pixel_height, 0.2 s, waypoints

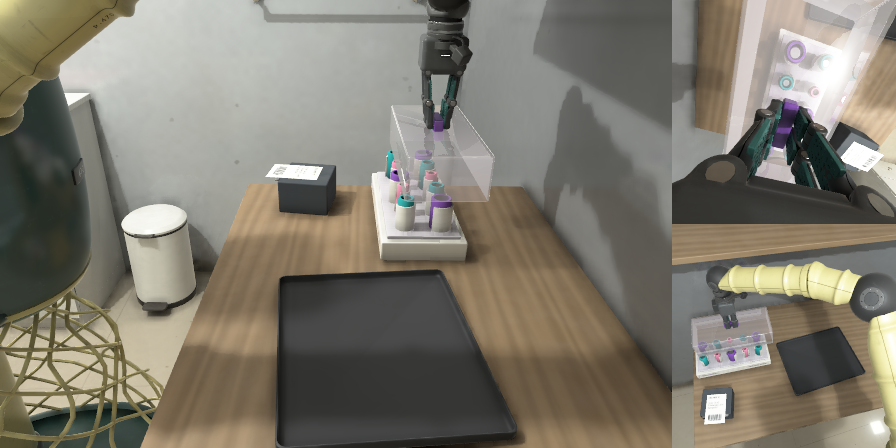R 194 287 987, 0 100 0, -100 0 1, 18. Base. Camera 526, 0 47 88, 100 0 0

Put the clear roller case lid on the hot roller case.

R423114235500500500489
